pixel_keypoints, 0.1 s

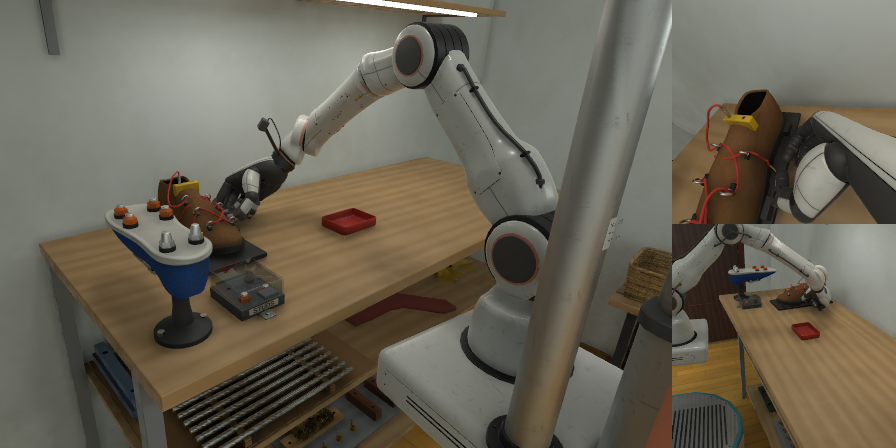R -268 -5 1091, -37 86 -34, -72 -3 70, 4, tips 24 48 155, 25 85 157, 9 62 105, -14 57 94, -30 55 84. Base. Camera 445, 4 -93 -37

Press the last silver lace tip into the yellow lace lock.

R410430502392493499385492504t500501500i500501500m500500500r500500500l500500500 B500500500
